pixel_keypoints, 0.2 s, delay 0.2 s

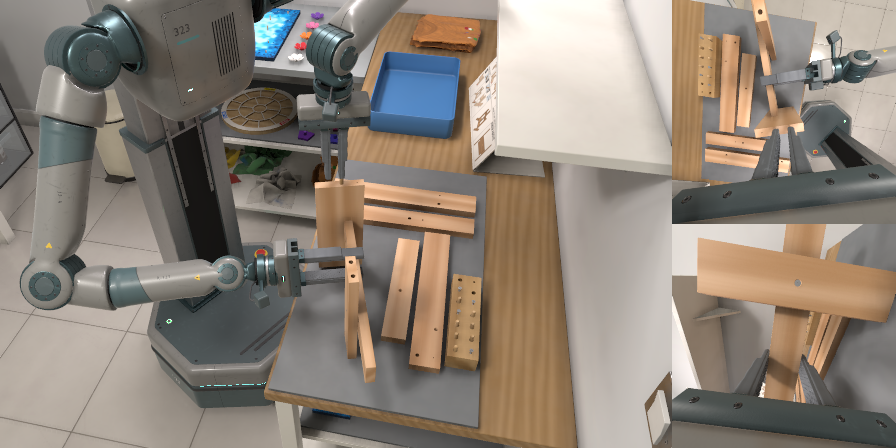R 43 80 1174, 99 -8 7, 1 71 71, 50. L -3 -105 1138, 1 71 71, -100 7 -6, 15. Base. Camera 1818, -1 -71 -71

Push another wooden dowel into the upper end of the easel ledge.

R462564500520543503520571497 L497355511489429510506428510 B500500500
